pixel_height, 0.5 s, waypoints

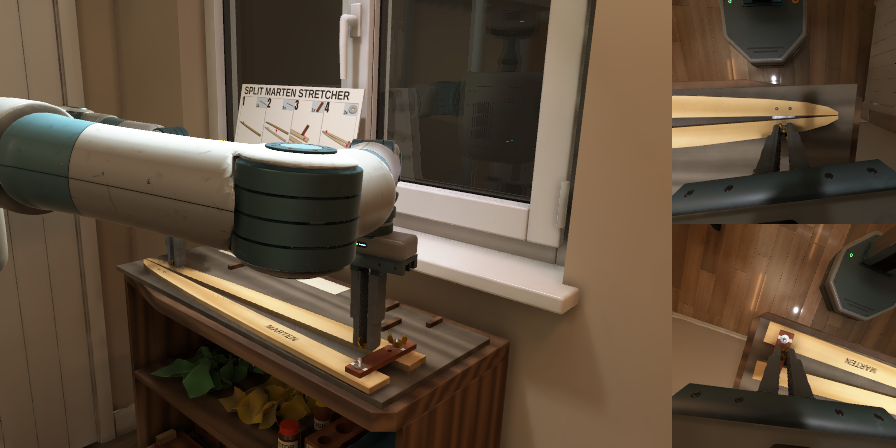R 51 382 792, 0 100 0, -84 0 55, 12. L -348 412 1233, 0 100 0, -79 0 61, 12. Base. Camera 453, 0 25 97, 100 -1 0

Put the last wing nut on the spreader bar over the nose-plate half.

R359347064500475500488 L176259041500500500488 B500500500
